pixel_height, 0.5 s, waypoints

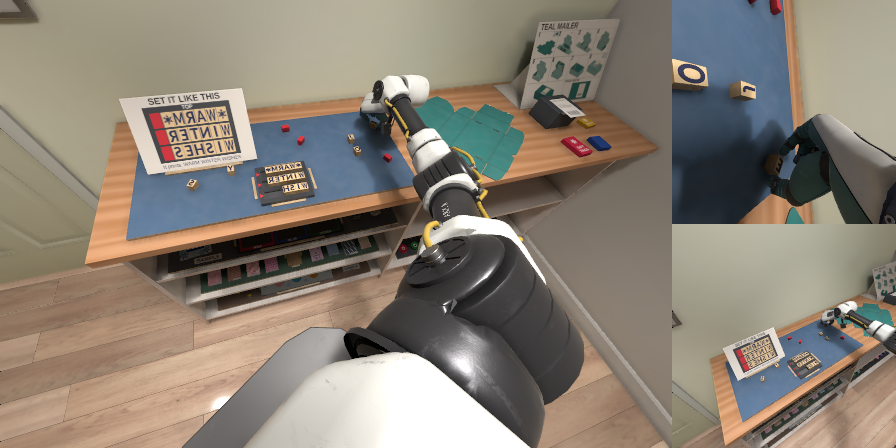R 164 532 771, 24 87 44, -88 0 48, 17, tips 15 24 124, 15 70 125, 7 44 74, -10 40 66, -22 39 60. Base. Head -47 52. Camera 567, 6 83 55, 100 -7 0

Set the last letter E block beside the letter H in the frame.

R373121032500499500494t500504500i500496500m500500500r500500500l500500499 B500500500
